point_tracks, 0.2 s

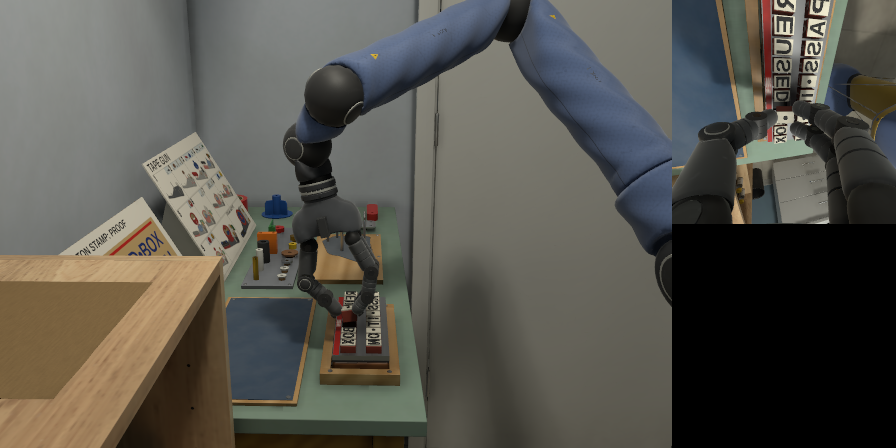R 16 128 1048, 23 96 17, 97 -21 -13, 17, tips 0 -20 177, 15 20 178, -15 19 178. Base. Camera 523, -1 -96 -29
0: (327.8, 231.1, 1.027)
1: (333.9, 303.3, 1.050)
2: (355.9, 298.9, 1.045)
3: (0.000, -0.020, 0.177)
4: (0.015, 0.020, 0.178)
5: (-0.015, 0.019, 0.178)
base: (0.000, 0.000, 0.000)

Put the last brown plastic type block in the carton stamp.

0: (327.7, 232.3, 1.027)
1: (338.2, 303.5, 1.050)
2: (351.1, 300.9, 1.047)
3: (0.000, -0.014, 0.175)
4: (0.015, 0.014, 0.176)
5: (-0.015, 0.016, 0.177)
